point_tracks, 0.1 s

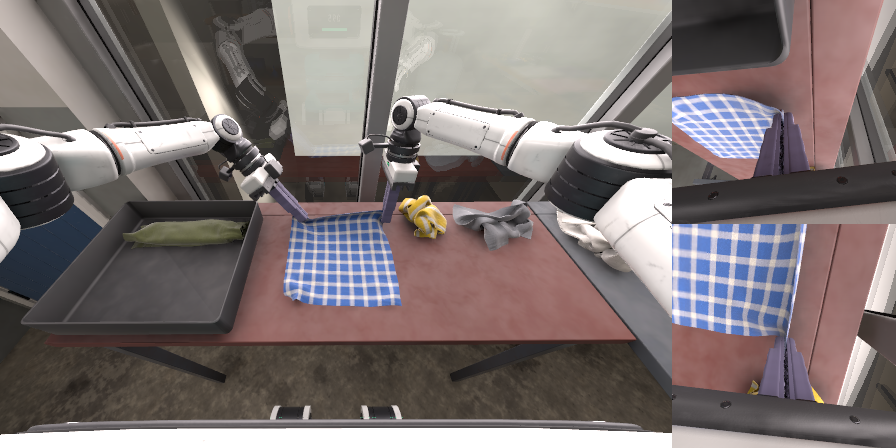R 136 -19 609, -5 78 63, -1 -63 78, 2. L -93 -23 605, 57 65 50, 4 -63 77, 2. Base. Head 0 49. Camera 1277, 0 -66 -75
0: (394.7, 175.6, 0.534)
1: (385.8, 218.3, 0.600)
2: (384.3, 213.5, 0.617)
10: (268.5, 181.6, 0.544)
11: (301.1, 212.2, 0.613)
12: (299.8, 217.1, 0.596)
base: (0.000, 0.000, 0.000)
head: (-0.002, 0.851)

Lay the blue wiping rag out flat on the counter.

0: (395.8, 175.7, 0.535)
1: (387.4, 220.0, 0.596)
2: (384.8, 211.9, 0.624)
10: (267.6, 181.4, 0.544)
11: (300.4, 211.1, 0.617)
12: (298.4, 218.3, 0.592)
